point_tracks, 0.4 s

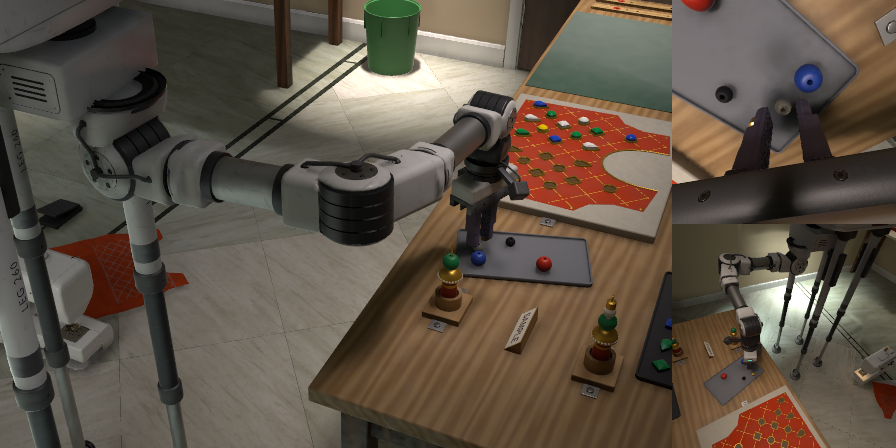R 239 18 1516, 1 83 56, -75 38 -55, 24. Camera 907, 0 -83 -56
0: (484.3, 172.0, 1.449)
1: (487.4, 228.8, 1.528)
2: (469.8, 239.2, 1.504)

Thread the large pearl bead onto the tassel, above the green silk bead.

0: (483.1, 183.6, 1.461)
1: (486.3, 239.4, 1.540)
2: (468.8, 249.8, 1.516)
